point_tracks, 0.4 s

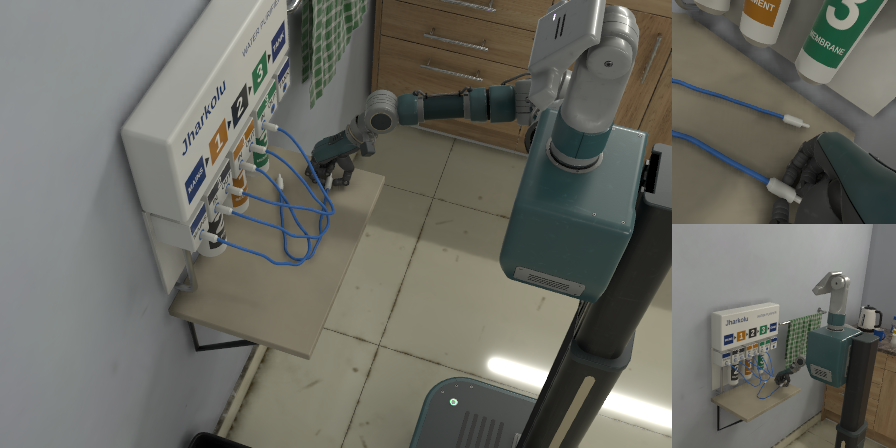R -17 -86 1873, -3 76 65, -99 -10 7, 6, tips 18 31 106, 18 60 108, 7 43 74, -10 40 66, -21 39 60. Camera 1436, 1 -60 -80
0: (329.1, 139.7, 1.795)
1: (333.4, 184.7, 1.872)
2: (321.7, 183.6, 1.874)
3: (0.018, 0.031, 0.106)
4: (0.018, 0.060, 0.108)
5: (0.007, 0.043, 0.074)
6: (-0.010, 0.040, 0.066)
7: (-0.021, 0.039, 0.060)

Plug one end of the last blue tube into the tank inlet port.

0: (329.0, 138.5, 1.792)
1: (332.0, 183.5, 1.870)
2: (322.9, 182.5, 1.871)
3: (0.018, 0.040, 0.102)
4: (0.020, 0.050, 0.103)
5: (0.007, 0.044, 0.072)
6: (-0.010, 0.040, 0.064)
7: (-0.021, 0.039, 0.059)
